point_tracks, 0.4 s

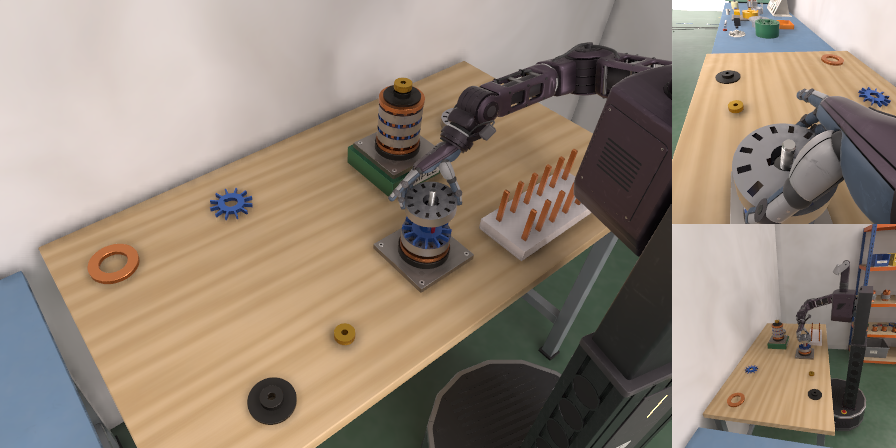R 184 -40 1060, 7 98 19, -100 8 -4, 81, tips 12 -11 102, 27 119 83, 3 94 104, -11 92 101, -24 85 87. Base. Camera 891, 0 -69 -72
0: (429.0, 138.8, 1.038)
1: (457.3, 200.1, 1.062)
2: (405.2, 204.0, 1.059)
3: (0.012, -0.011, 0.102)
4: (0.027, 0.119, 0.083)
5: (0.003, 0.094, 0.104)
6: (-0.011, 0.092, 0.101)
7: (-0.024, 0.085, 0.087)
base: (0.000, 0.000, 0.000)

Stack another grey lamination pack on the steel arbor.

0: (439.8, 136.6, 1.037)
1: (459.2, 201.9, 1.060)
2: (407.1, 198.4, 1.054)
3: (0.010, 0.019, 0.104)
4: (0.028, 0.119, 0.083)
5: (0.004, 0.066, 0.104)
6: (-0.009, 0.078, 0.104)
7: (-0.022, 0.083, 0.088)
